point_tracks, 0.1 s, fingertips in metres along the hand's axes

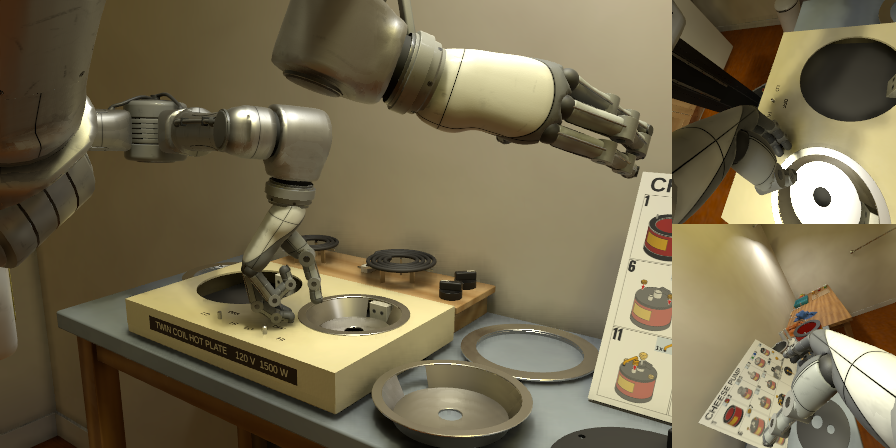R 205 -83 602, 63 28 72, 70 18 -69, 104, tips 9 -10 133, 25 112 135, 7 113 135, -11 113 131. L -50 109 936, 47 83 29, 87 -50 2, 29, tips 15 -29 134, 26 -75 136, 7 -73 135, -11 -45 68. Base. Camera 412, -2 -97 -23
0: (504.2, 70.7, 0.515)
1: (504.6, 125.0, 0.644)
2: (635.6, 136.3, 0.559)
3 thumb: (0.009, -0.010, 0.133)
4 index: (0.025, 0.112, 0.135)
5 middle: (0.007, 0.113, 0.135)
6 ring: (-0.011, 0.113, 0.131)
10: (255.4, 229.5, 0.901)
11: (314.4, 292.6, 0.936)
12: (283.6, 310.3, 0.935)
13 thumb: (0.015, -0.029, 0.134)
14 index: (0.026, -0.075, 0.136)
15 middle: (0.007, -0.073, 0.135)
16 ring: (-0.011, -0.045, 0.068)
base: (0.000, 0.000, 0.000)

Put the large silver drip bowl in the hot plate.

0: (504.3, 70.8, 0.516)
1: (504.7, 125.0, 0.645)
2: (635.6, 136.3, 0.559)
10: (252.7, 228.8, 0.900)
11: (311.4, 292.2, 0.935)
12: (281.4, 309.5, 0.934)
13 thumb: (0.015, -0.028, 0.134)
14 index: (0.026, -0.073, 0.136)
16 ring: (-0.011, -0.043, 0.071)
